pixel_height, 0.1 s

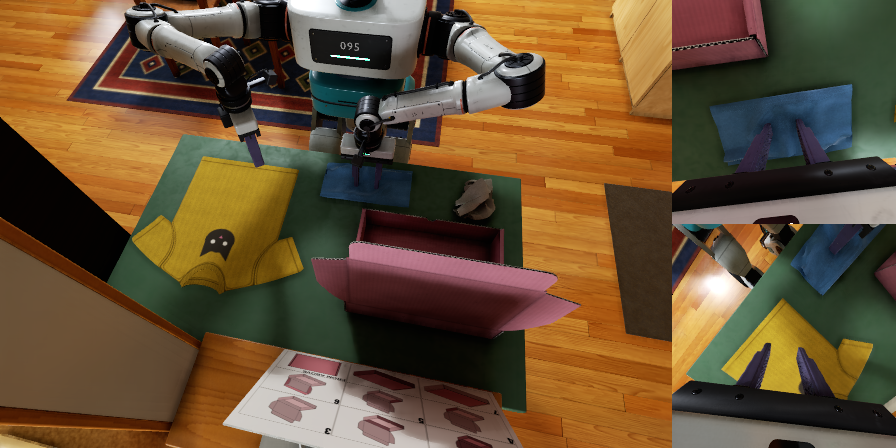R -239 751 626, 0 100 0, 38 0 -93, 48. L 42 889 625, 0 100 0, -98 0 18, 44. Base. Camera 903, -4 87 49, 100 5 0

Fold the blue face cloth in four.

R254152151 L366181013500500500501
